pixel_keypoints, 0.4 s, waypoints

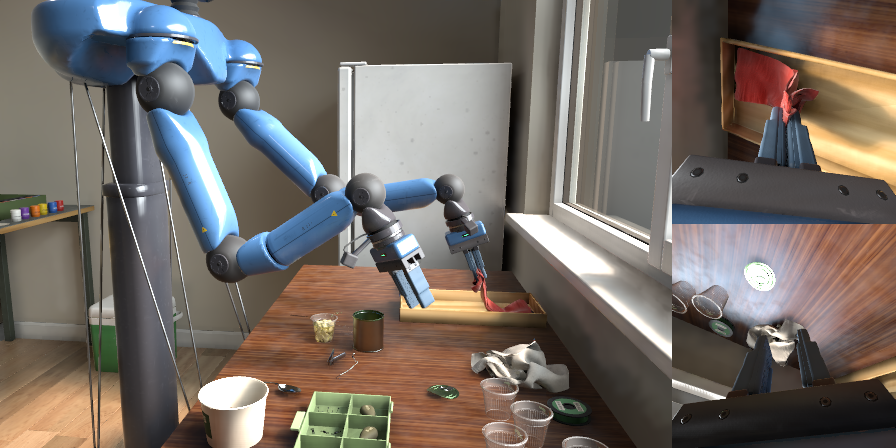R 156 141 1034, 46 89 7, -43 15 89, 31. L 354 123 1365, 36 93 9, -92 34 19, 6. Base. Camera 1215, 0 -99 -17

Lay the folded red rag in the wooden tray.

R553527500 L613539508611608512618608514 B500500500
